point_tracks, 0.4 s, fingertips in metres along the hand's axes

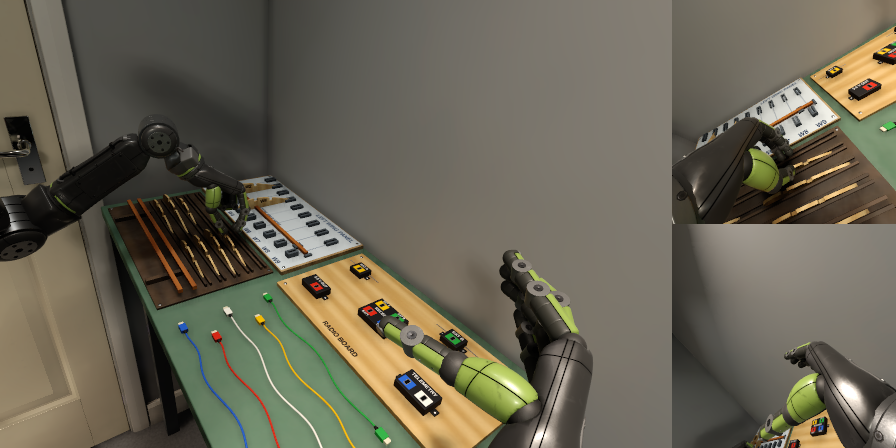R 94 57 320, -44 -53 72, 89 -36 27, 96, tips 15 -12 123, 21 106 124, 4 106 125, -13 107 122, -28 104 102. L -218 6 848, 2 93 36, -81 23 -55, 12, tips 15 -33 124, 23 -61 125, 6 -61 125, -10 -40 66, -21 -39 59. Base. Camera 484, 9 -87 -49
0: (595.0, 436.0, 0.233)
1: (393.0, 328.6, 0.304)
2: (514.1, 266.8, 0.336)
3 thumb: (0.015, -0.012, 0.123)
4 index: (0.021, 0.106, 0.124)
5 middle: (0.004, 0.106, 0.125)
6 ring: (-0.013, 0.107, 0.122)
7 little: (-0.028, 0.104, 0.102)
10: (222.1, 168.8, 0.805)
11: (221.5, 227.8, 0.839)
12: (236.3, 224.2, 0.856)
13 thumb: (0.015, -0.033, 0.124)
14 index: (0.023, -0.061, 0.125)
15 middle: (0.006, -0.061, 0.125)
16 ring: (-0.010, -0.040, 0.066)
17 little: (-0.021, -0.039, 0.059)
base: (0.000, 0.000, 0.000)

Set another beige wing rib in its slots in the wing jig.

0: (595.2, 436.6, 0.233)
1: (392.8, 328.9, 0.304)
2: (514.1, 267.0, 0.336)
10: (221.9, 171.5, 0.809)
11: (221.4, 230.1, 0.843)
12: (236.1, 226.5, 0.860)
13 thumb: (0.015, -0.034, 0.124)
16 ring: (-0.010, -0.040, 0.065)
